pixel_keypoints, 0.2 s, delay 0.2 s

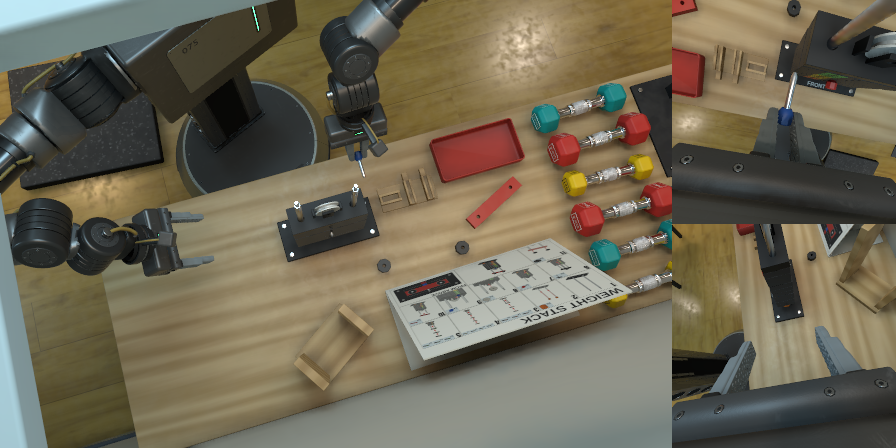R -255 28 1036, 61 -4 79, 28 94 -17, 72. L 43 -145 1116, 7 41 91, -96 27 -5, 16. Base. Camera 1311, 0 -18 -98

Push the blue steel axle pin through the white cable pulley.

R309528500359487500371555500 L479370486480422487489417487 B500500500
